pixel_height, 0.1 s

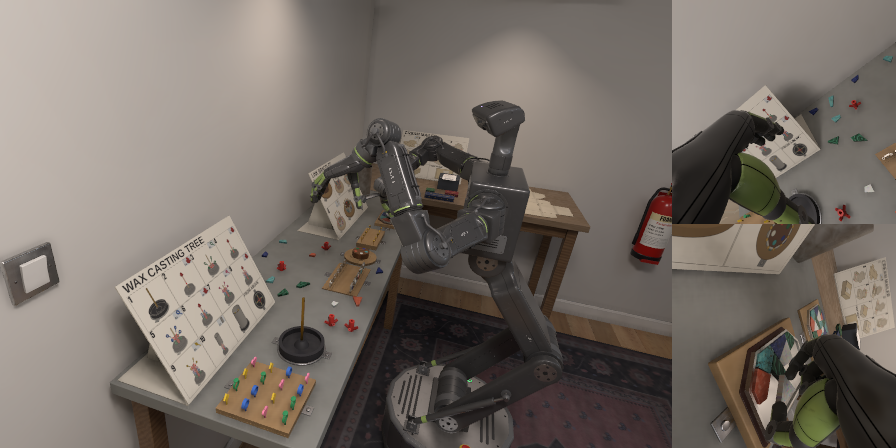R 302 696 1718, 46 89 3, -6 0 100, 17, tips 17 24 107, 17 67 108, 6 45 63, -10 42 56, -22 42 51. L 31 376 1019, -1 100 0, 95 1 -32, 96, tips 15 12 123, 21 -106 124, 4 -106 125, -13 -107 122, -28 -104 102. Base. Camera 736, 3 40 92, 100 -7 0

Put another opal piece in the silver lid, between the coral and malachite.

R390216038500499500485t500506497i501491496m500500500r500500500l500500500 L337200360 B500500500
